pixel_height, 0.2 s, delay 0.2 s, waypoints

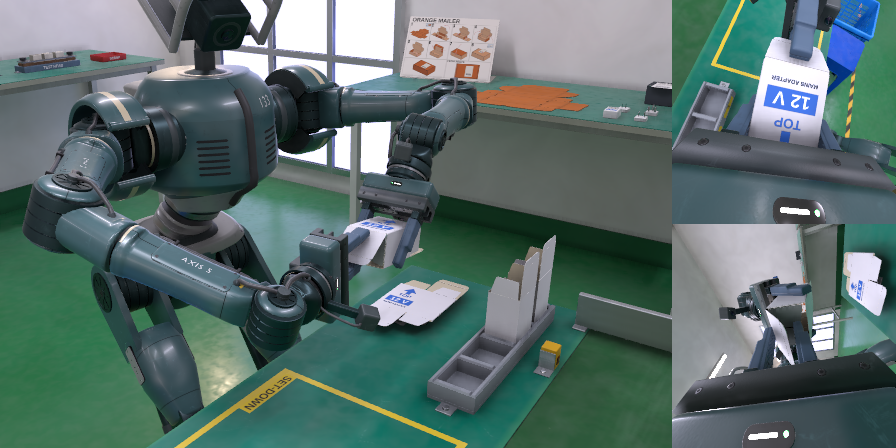R 36 388 907, 50 -7 86, 2 100 7, 27. L 63 419 953, -36 71 -61, -86 0 51, 63. Base. Camera 589, 0 36 93, 100 -1 0

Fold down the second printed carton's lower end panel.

R355261180495500502499 L376252171500501501497 B500500500
